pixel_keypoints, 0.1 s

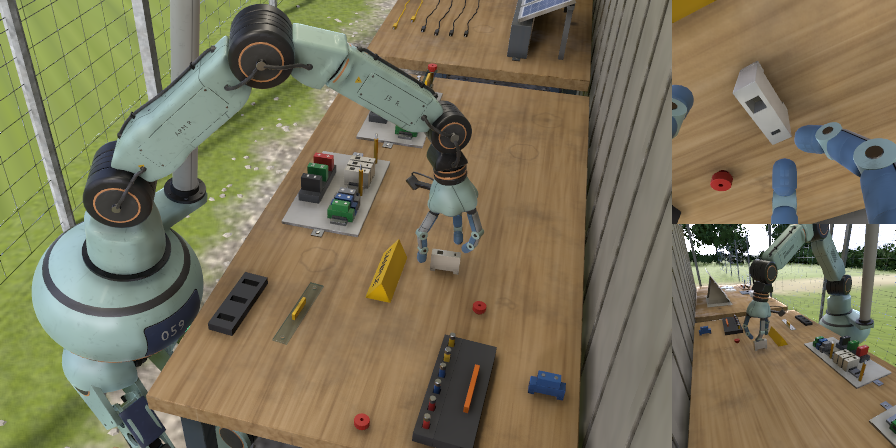R 233 37 1392, 17 82 55, 93 -32 18, 57, tips 0 -75 146, 15 9 146, -15 9 146. Base. Camera 935, 0 -80 -60

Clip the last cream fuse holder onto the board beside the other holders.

R625449493601529502645525490t500500500i500500500m500500500 B500500500
